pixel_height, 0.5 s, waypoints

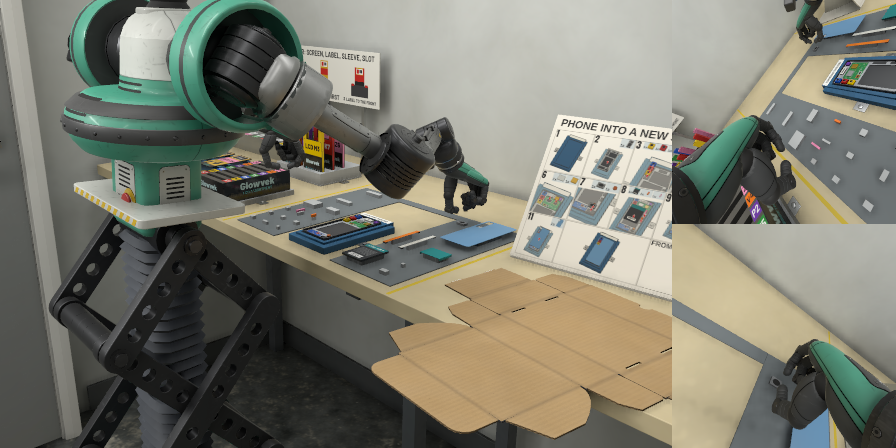R 276 493 1526, -1 100 0, 82 1 57, 7, tips 18 32 106, 18 62 107, 6 44 74, -10 40 66, -21 39 60. L -128 424 1662, 0 100 1, -97 1 -25, 6, tips 18 -32 106, 18 -62 108, 6 -43 74, -10 -40 66, -21 -39 60. Base. Camera 522, 0 32 95, 100 1 0

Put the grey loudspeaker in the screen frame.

R462215025500500499499t500500500i500500500m500499500r500500500l500500500 L283169098500500500499t500500500i500501501m500500500r500500500l500500500 B500500500
